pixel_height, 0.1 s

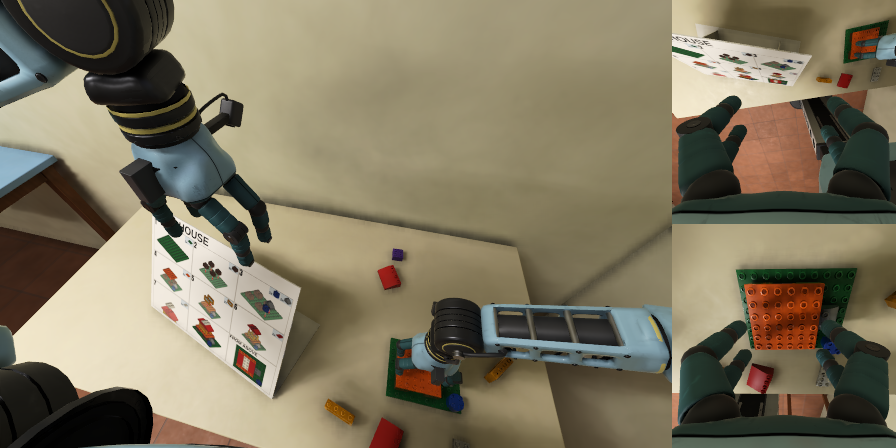R 183 632 156, 0 100 0, 98 0 -21, 77, tips 19 -46 131, 19 46 131, -19 46 131, -19 -47 131. L -143 255 214, 0 100 0, 92 0 -40, 89, tips 19 53 131, 19 -52 131, -19 -52 131, -19 52 131. Base. Head 14 49. Camera 709, 0 75 66, 100 0 0

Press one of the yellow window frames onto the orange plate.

R421366071500500500499t500500500i500500500m500500500r500500500 L217230454t500500500i500499500m500499500r500501500
